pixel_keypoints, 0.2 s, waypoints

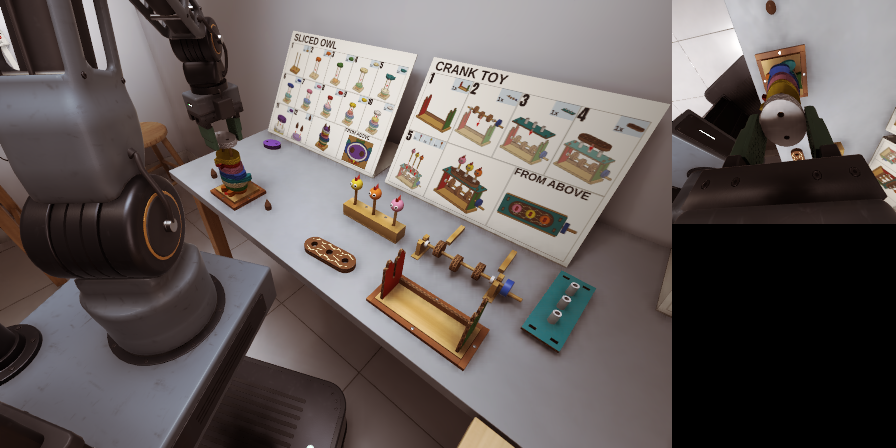R -243 -187 703, 3 75 67, 68 -50 53, 49. Base. Camera 1227, -2 -75 -67

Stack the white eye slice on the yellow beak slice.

R374302524378393525402377519 B500500500
